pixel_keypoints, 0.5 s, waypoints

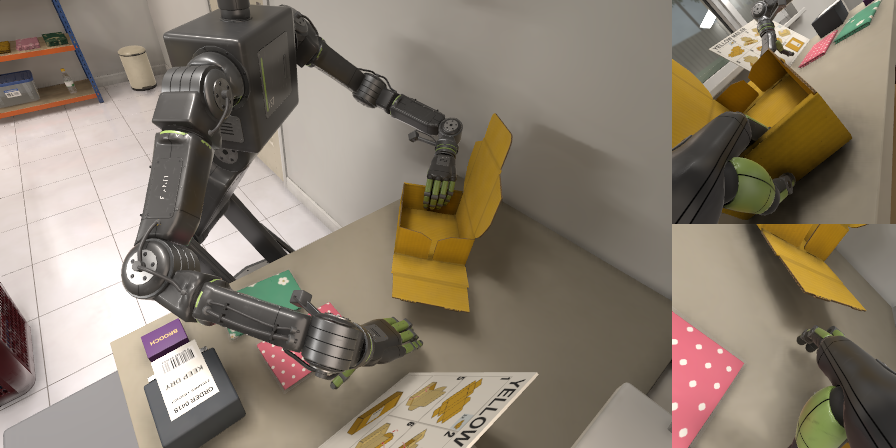R 63 252 662, -1 75 67, 78 -41 47, 96, tips 15 -36 107, 21 130 107, 4 130 108, -13 131 105, -30 124 85. L 265 -60 1013, -13 94 32, 29 -28 92, 4, tips 14 -45 122, 22 -64 125, 4 -64 124, -12 -62 121, -27 -63 109. Base. Camera 1460, 0 -74 -67

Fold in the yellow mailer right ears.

R563617572535699563574647563t501500500i500500500m500500500r500500500l500501499 L601405500592466496591467504t501480490i499517494m500507498r500503499l500502499 B500500500
